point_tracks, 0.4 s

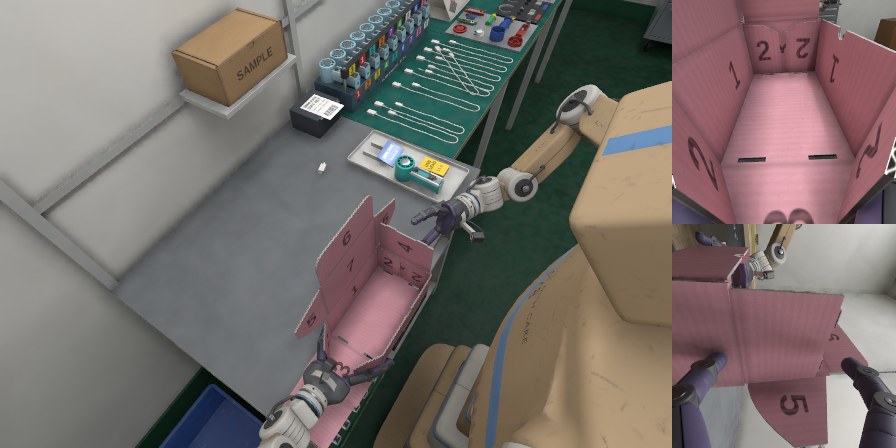R 159 32 826, -82 43 -38, 3 -63 -78, 111, tips 0 -64 147, 0 64 147. L 43 252 832, 55 -45 70, 82 44 -37, 126, tips 0 79 144, 0 -73 147. Base. Camera 1644, -7 -58 -81
0: (450.6, 214.1, 0.872)
1: (405.4, 255.8, 0.877)
2: (416.4, 218.4, 0.776)
3: (0.000, -0.064, 0.147)
4: (0.000, 0.064, 0.147)
10: (322.9, 383.8, 0.748)
11: (385.3, 361.4, 0.805)
12: (327.4, 323.6, 0.858)
13: (0.000, 0.079, 0.144)
14: (0.000, -0.073, 0.147)
base: (0.000, 0.000, 0.000)

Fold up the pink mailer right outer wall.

0: (450.1, 216.2, 0.876)
1: (405.6, 255.8, 0.875)
2: (415.4, 222.6, 0.785)
3: (0.000, -0.055, 0.146)
4: (0.000, 0.055, 0.147)
10: (323.0, 383.5, 0.748)
11: (384.1, 360.2, 0.806)
12: (328.9, 324.1, 0.858)
13: (0.000, 0.074, 0.146)
14: (0.000, -0.065, 0.150)
